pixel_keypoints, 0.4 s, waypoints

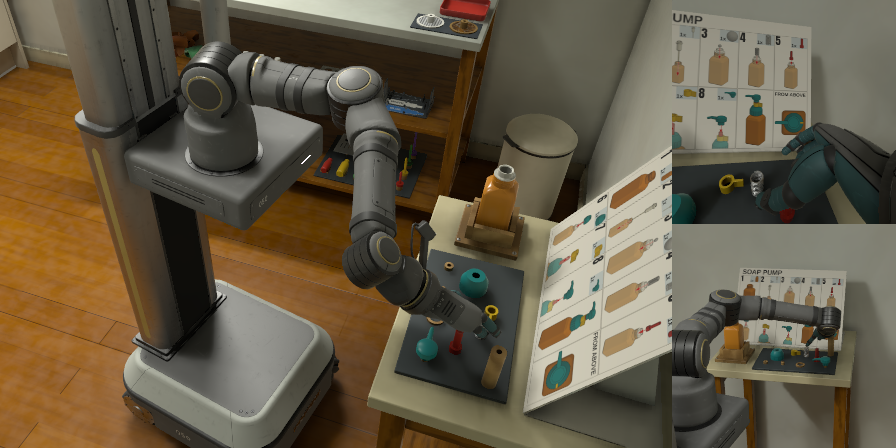R 211 144 938, 44 28 86, 69 50 -52, 37, tips 13 5 105, 13 73 105, 6 37 62. Base. Camera 812, 3 -74 -68

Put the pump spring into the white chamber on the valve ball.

R622625525629629521657658524t500503500i500495500m500500499 B500500500
